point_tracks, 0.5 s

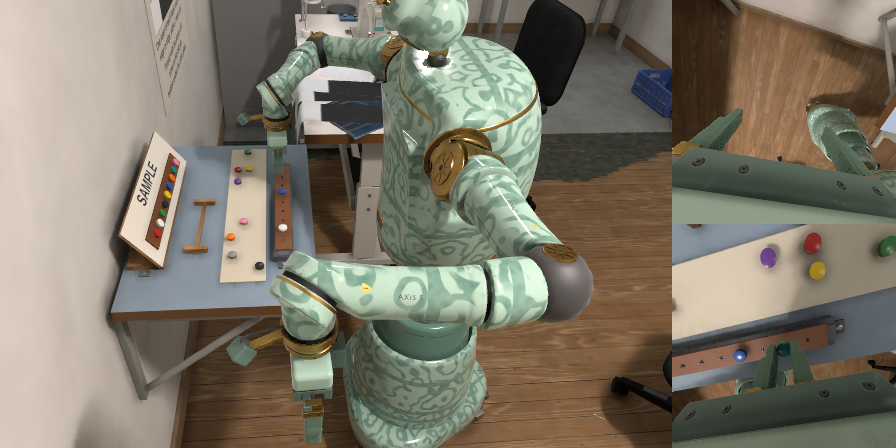R -150 -152 1424, -2 77 64, -9 -64 76, 19. L -37 234 743, -3 77 64, -12 -64 76, 110. Base. Camera 1712, 3 -77 -64
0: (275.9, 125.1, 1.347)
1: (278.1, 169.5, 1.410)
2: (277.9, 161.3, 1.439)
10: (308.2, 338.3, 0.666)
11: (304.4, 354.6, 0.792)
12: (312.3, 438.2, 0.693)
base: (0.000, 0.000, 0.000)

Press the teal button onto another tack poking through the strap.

0: (278.8, 129.6, 1.357)
1: (280.8, 171.6, 1.426)
2: (280.7, 167.3, 1.441)
10: (308.1, 338.5, 0.666)
11: (304.3, 354.8, 0.792)
12: (312.2, 438.4, 0.693)
